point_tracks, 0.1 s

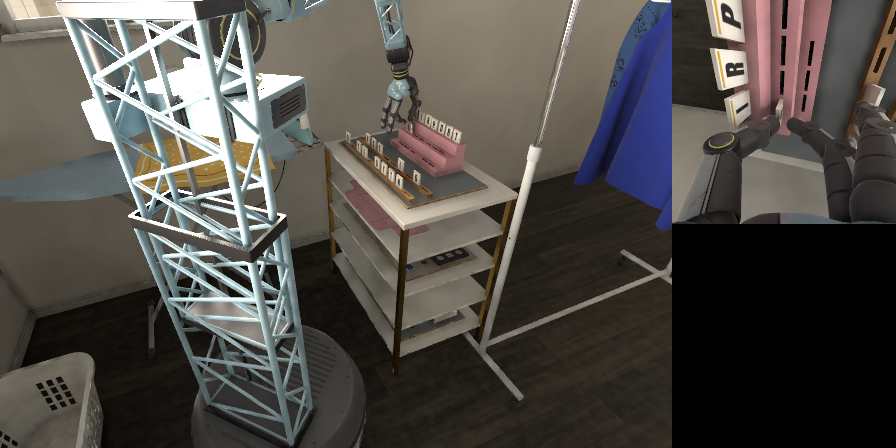R 293 -440 1611, 23 74 63, -90 41 -15, 8, tips 0 -18 175, 30 99 175, 0 14 178, -30 95 177. Base. Camera 709, -4 -82 -57
0: (402.0, 89.4, 1.535)
1: (408.6, 115.7, 1.613)
2: (402.7, 118.3, 1.609)
3: (0.000, -0.018, 0.175)
4: (0.030, 0.099, 0.175)
5: (0.000, 0.014, 0.178)
6: (-0.030, 0.095, 0.177)
base: (0.000, 0.000, 0.000)

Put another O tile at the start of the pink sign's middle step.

0: (399.2, 87.2, 1.513)
1: (406.5, 113.9, 1.591)
2: (399.2, 117.0, 1.586)
3: (0.000, -0.020, 0.175)
4: (0.030, 0.113, 0.166)
5: (0.000, 0.018, 0.178)
6: (-0.030, 0.112, 0.168)
